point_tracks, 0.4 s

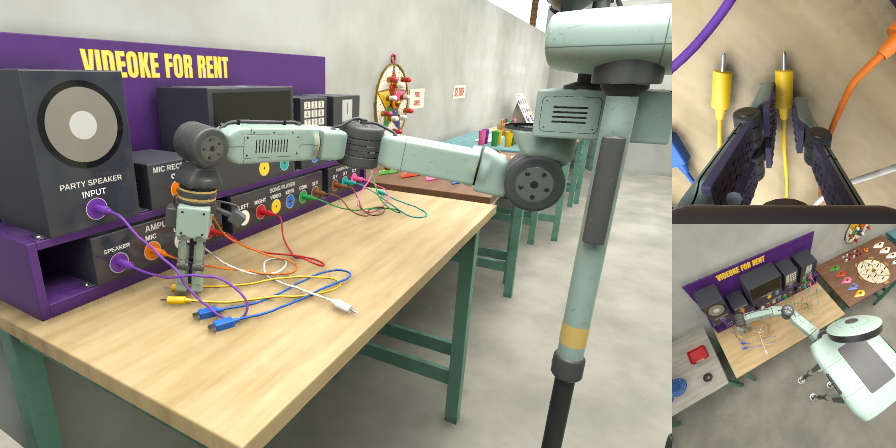R -263 101 822, -16 95 28, -17 -30 94, 13. Base. Camera 369, 1 -95 -31
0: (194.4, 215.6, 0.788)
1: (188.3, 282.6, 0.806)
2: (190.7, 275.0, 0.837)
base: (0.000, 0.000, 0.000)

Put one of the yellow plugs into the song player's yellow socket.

0: (209.4, 174.6, 0.764)
1: (203.0, 243.4, 0.787)
2: (204.3, 239.6, 0.806)
